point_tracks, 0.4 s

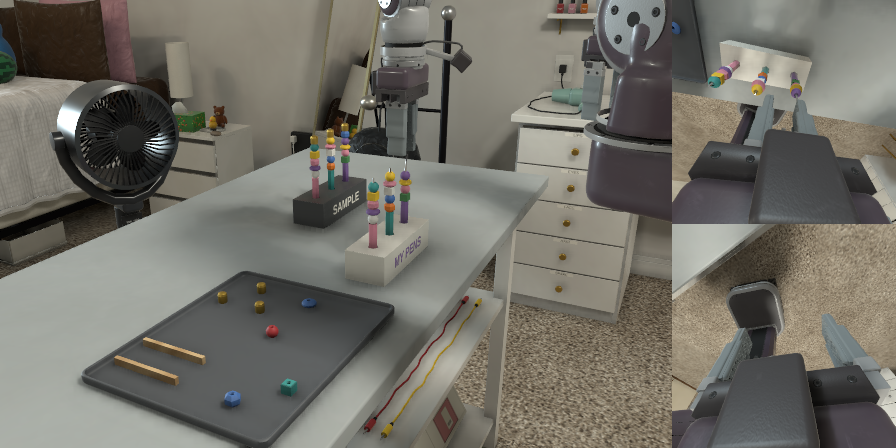R 464 -199 1105, 1 94 35, 72 -25 65, 94. L 103 -124 1008, 2 94 35, 47 -31 82, 28. Base. Camera 1206, -1 -94 -35
0: (613.2, 35.3, 1.063)
1: (588.4, 112.3, 1.068)
2: (618.1, 103.3, 1.142)
10: (402.4, 66.0, 0.966)
11: (406.5, 140.9, 1.028)
12: (394.8, 147.3, 0.988)
base: (0.000, 0.000, 0.000)

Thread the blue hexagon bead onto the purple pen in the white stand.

0: (612.9, 35.2, 1.062)
1: (588.1, 112.2, 1.067)
2: (617.9, 103.2, 1.141)
10: (375.5, 70.7, 0.884)
11: (381.9, 151.9, 0.945)
12: (368.1, 159.3, 0.905)
